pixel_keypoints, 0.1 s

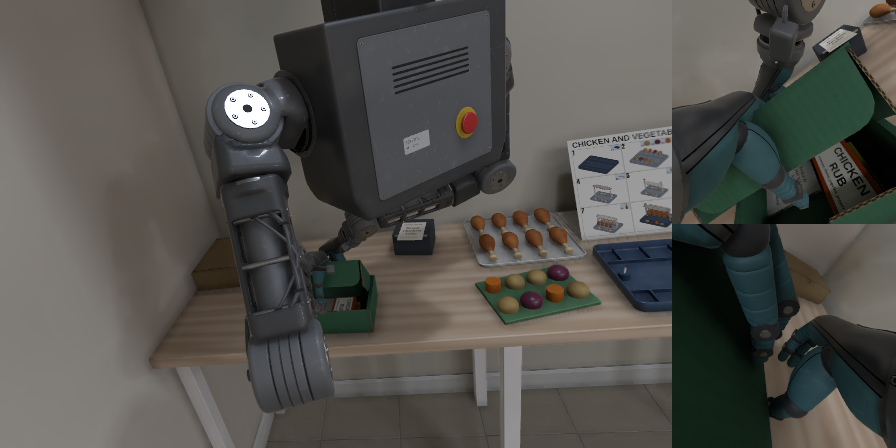R -4 146 1165, 12 87 48, -79 -21 57, 54, tips 20 11 124, 24 80 125, 6 80 125, -10 40 66. L -31 157 1051, 20 76 61, -12 64 -76, 89, tips 14 4 125, 21 -100 125, 4 -100 125, -12 -98 122. Base. Camera 680, -18 -89 -42

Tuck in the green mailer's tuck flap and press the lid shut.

R492521498509581496487569500t502500501i500500500m500500500r500500500 L476540501485612504490571496t500498501i500503501m500502500r500500500 B500500500
